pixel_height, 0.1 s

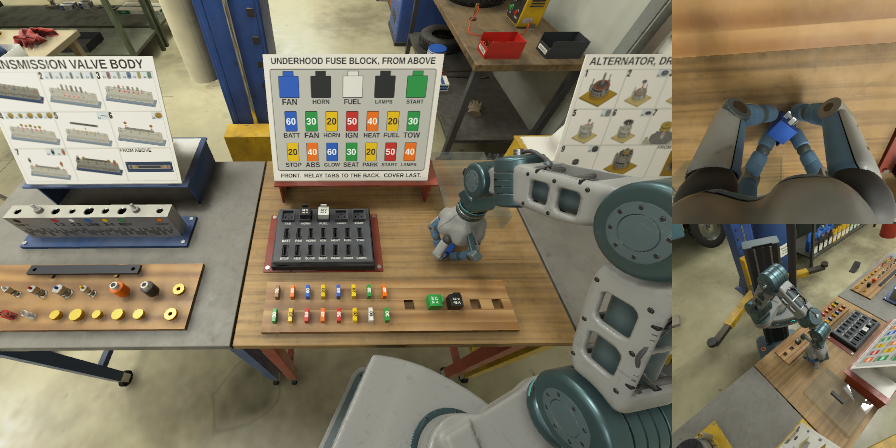R 292 657 389, 0 100 0, -67 0 74, 28, tips 0 -24 157, 26 0 158, 0 23 157, -26 0 158. Base. Head 29 54. Camera 678, 0 81 58, 100 0 0

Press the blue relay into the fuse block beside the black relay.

R445248021500500500481t500506496i485500493m500489494r514500493 B500500500
